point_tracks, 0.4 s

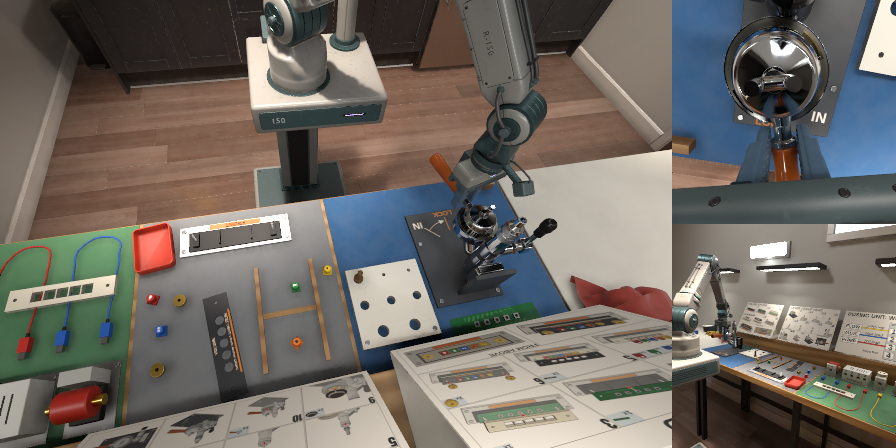R 276 -54 709, -5 52 85, -89 37 -27, 23. Base. Camera 707, 6 -50 -87
0: (486.3, 160.9, 0.606)
1: (469.4, 195.0, 0.715)
2: (454.0, 201.9, 0.703)
base: (0.000, 0.000, 0.000)

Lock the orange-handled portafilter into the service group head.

0: (493.5, 159.4, 0.610)
1: (471.8, 196.3, 0.714)
2: (463.5, 197.7, 0.711)
